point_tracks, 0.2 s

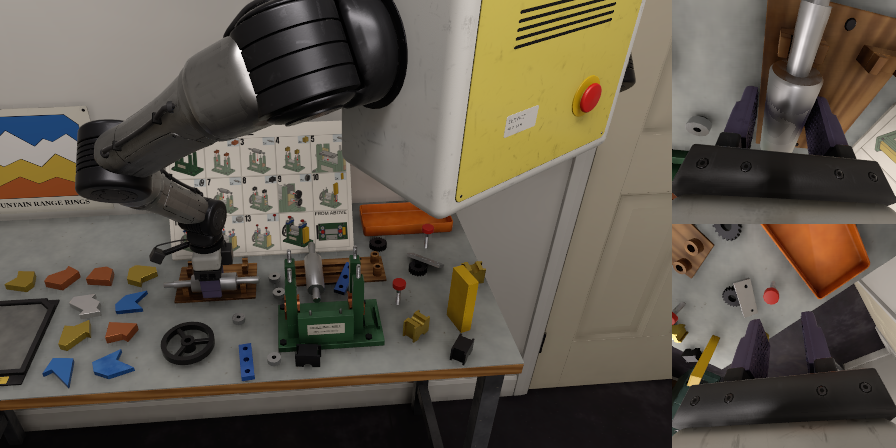R 202 -118 1287, 1 82 57, 43 -52 74, 35. L -260 124 1221, 0 82 58, -9 -57 81, 50. Base. Camera 830, -1 -82 -57
0: (430.3, 120.5, 1.219)
1: (421.6, 175.7, 1.267)
2: (429.3, 164.6, 1.307)
10: (204.9, 236.1, 1.151)
11: (213.6, 271.1, 1.249)
12: (210.8, 292.7, 1.192)
base: (0.000, 0.000, 0.000)

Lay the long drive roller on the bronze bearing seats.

10: (204.8, 236.0, 1.152)
11: (212.8, 277.1, 1.233)
12: (211.6, 286.3, 1.209)
